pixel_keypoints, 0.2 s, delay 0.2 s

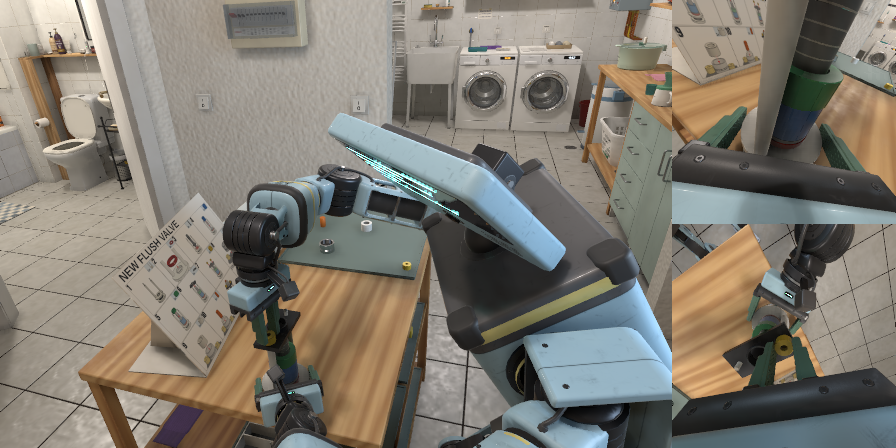R -125 198 816, 6 89 46, -53 42 -74, 23. L -105 322 929, -22 -14 97, 96 -18 20, 99. Base. Camera 1553, -6 -88 -47

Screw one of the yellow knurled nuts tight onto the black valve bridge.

R423579500439653492424666508 L456776503475722501424740504 B500500500
